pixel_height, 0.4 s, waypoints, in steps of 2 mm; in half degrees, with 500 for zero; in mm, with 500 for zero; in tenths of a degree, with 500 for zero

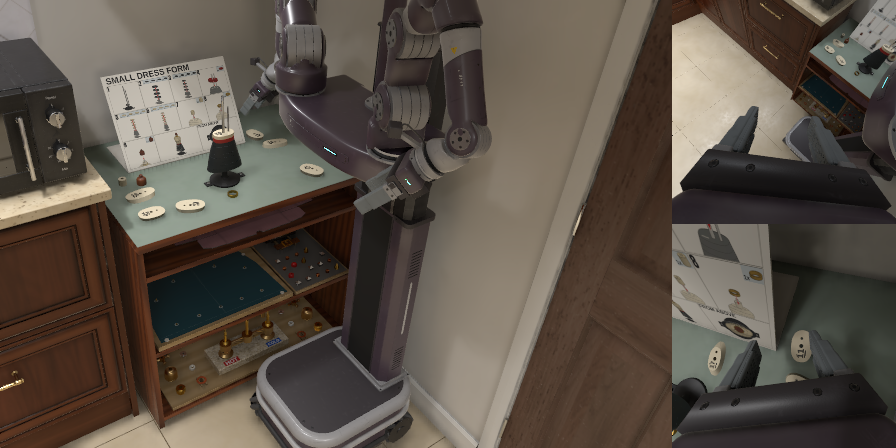R -220 958 2012, -50 84 22, 46 4 89, 68. L 111 650 1017, -68 70 22, 32 1 95, 69. Base. Camera 1884, 4 58 81, 100 -7 0

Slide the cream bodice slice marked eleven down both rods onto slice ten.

R254123427502508498500 L368194617 B500500500
